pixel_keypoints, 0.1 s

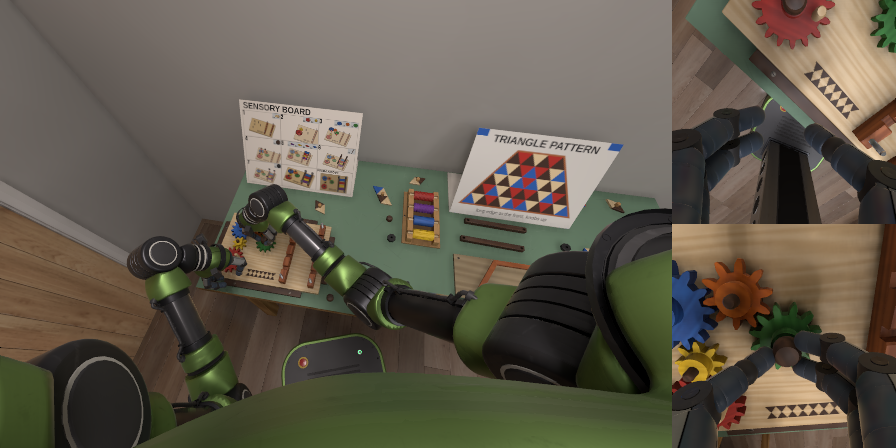R -240 49 862, 0 51 86, 99 14 -8, 13, tips 0 -15 145, 12 16 146, -12 14 146. L -296 146 734, 0 49 87, 87 -44 24, 31, tips 0 25 145, 12 -23 146, -12 -24 147. Base. Camera 838, 0 -48 -87

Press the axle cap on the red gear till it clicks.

R416492501421520501433522500t500498500i500502500m500502500 L376553500401571499386582501t500499500i500500500m500500500 B500500500
